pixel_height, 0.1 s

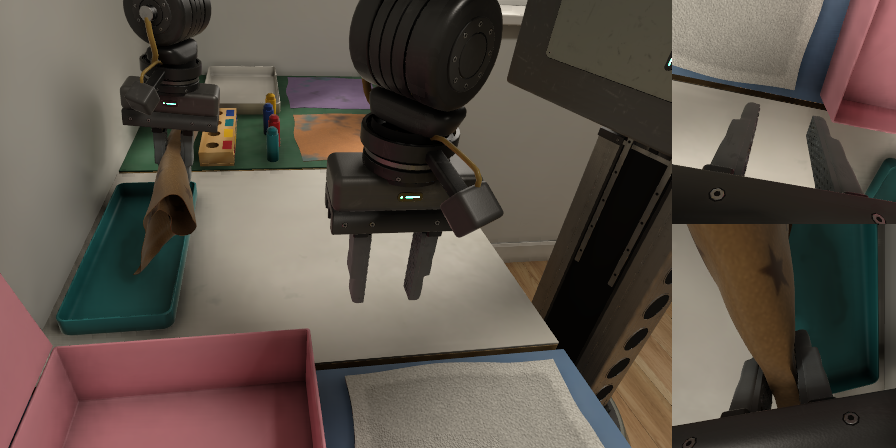R -201 315 561, -10 99 -2, -98 -10 -15, 18. L 60 279 313, 0 100 0, -99 0 -13, 40. Base. Camera 441, 3 57 82, 100 -6 0

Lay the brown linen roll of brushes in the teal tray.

R176187101500500500482 L385284162 B500500500
